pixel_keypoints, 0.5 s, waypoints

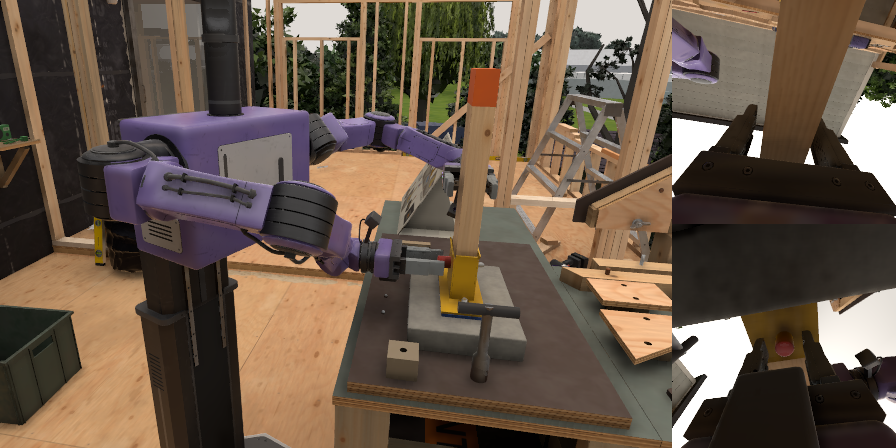R 203 76 904, 98 7 -17, 18 -33 93, 46. L 252 -65 840, -18 32 -93, 98 7 -17, 66. Base. Camera 504, 1 -94 -34

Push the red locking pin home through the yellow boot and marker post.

R508555519565573519566553518 L625402585
